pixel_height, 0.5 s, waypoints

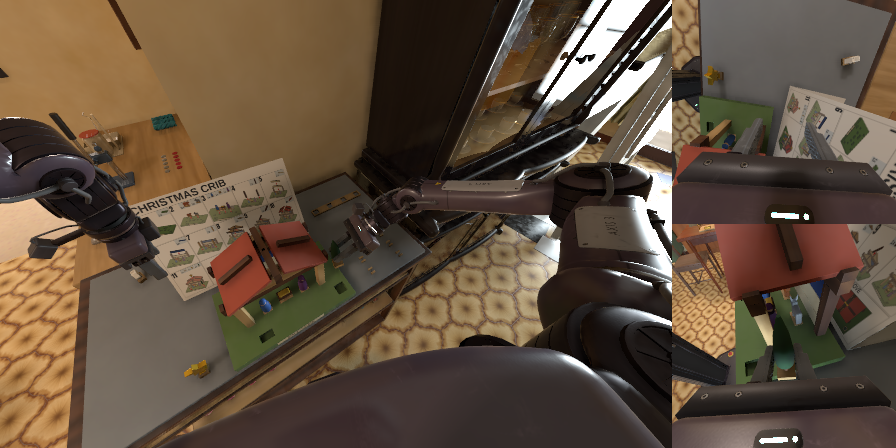R 0 560 348, -74 60 -31, -37 3 93, 26. L -399 439 249, -7 100 0, -62 -5 78, 60. Base. Head -18 50. Camera 675, 0 77 63, 100 0 0

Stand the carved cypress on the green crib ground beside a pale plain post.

R340276109497478513474 L131267167522483478500 B500500500
